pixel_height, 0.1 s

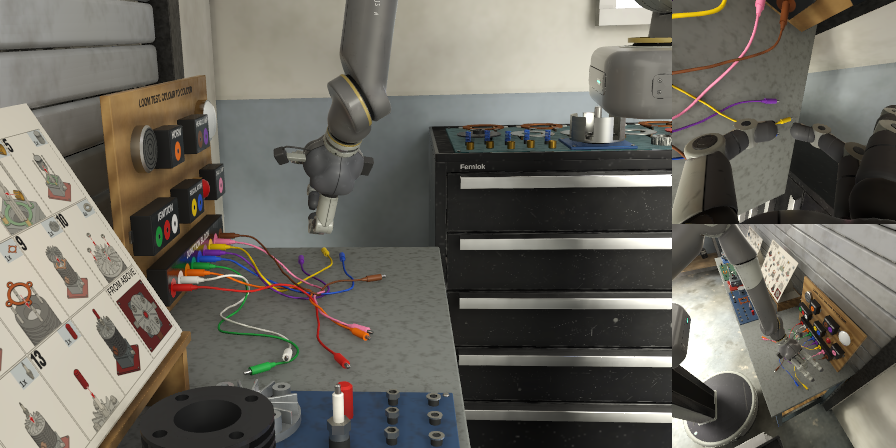R -50 310 1317, -30 77 56, -6 -60 80, 15, tips 0 -20 158, 30 124 158, 0 18 160, -30 125 157. Base. Camera 411, -1 24 97, 100 3 0

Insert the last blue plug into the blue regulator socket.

R315213100501519503499t500500500i500502499m500500500r500500501 B500500500
